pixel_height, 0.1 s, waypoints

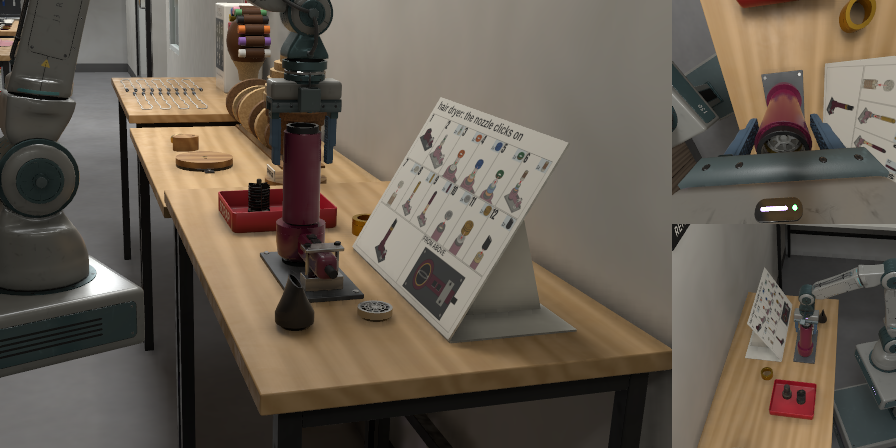R -45 288 1405, -1 100 0, 96 1 27, 74. Base. Camera 471, 1 27 96, 100 -3 0

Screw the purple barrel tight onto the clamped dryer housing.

R301155183500448500500 B500500500
